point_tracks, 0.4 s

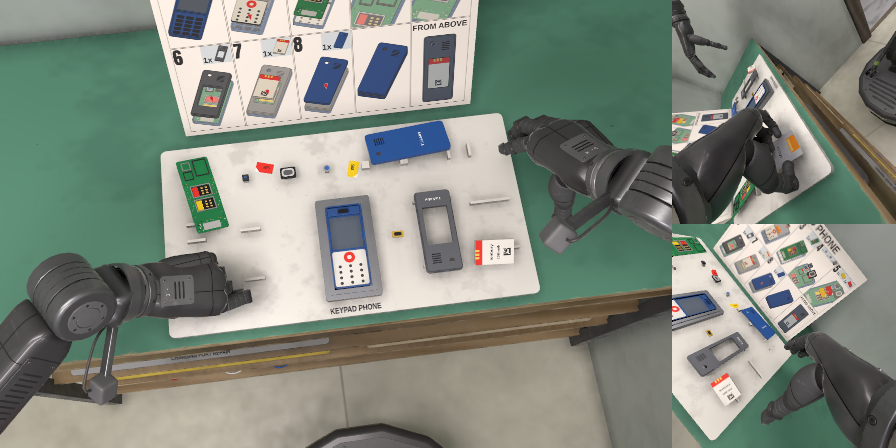R 243 -49 813, 1 30 95, -46 -84 27, 96, tips 15 -12 123, 21 106 124, 4 106 125, -13 107 122, -28 104 102. L -169 96 884, 0 7 100, -100 6 0, 25, tips 17 -19 106, 16 -74 108, 6 -43 69, -10 -41 62, -21 -39 56. Base. Camera 892, -1 -30 -95
0: (565.5, 142.1, 0.699)
1: (560.2, 223.2, 0.798)
2: (508.5, 144.5, 0.829)
3: (0.015, -0.012, 0.123)
4: (0.021, 0.106, 0.124)
5: (0.004, 0.106, 0.125)
6: (-0.013, 0.107, 0.122)
7: (-0.028, 0.104, 0.102)
10: (188.2, 300.0, 0.765)
11: (191.3, 296.5, 0.884)
12: (224.8, 294.4, 0.884)
13: (0.017, -0.019, 0.106)
14: (0.016, -0.074, 0.108)
15: (0.006, -0.043, 0.069)
16: (-0.010, -0.041, 0.062)
17: (-0.021, -0.039, 0.056)
base: (0.000, 0.000, 0.000)

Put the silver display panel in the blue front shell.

0: (565.8, 141.8, 0.699)
1: (560.3, 222.9, 0.798)
2: (508.7, 144.3, 0.829)
10: (229.8, 266.7, 0.753)
11: (228.9, 274.8, 0.872)
12: (260.4, 272.1, 0.872)
13: (0.016, -0.021, 0.106)
14: (0.016, -0.072, 0.107)
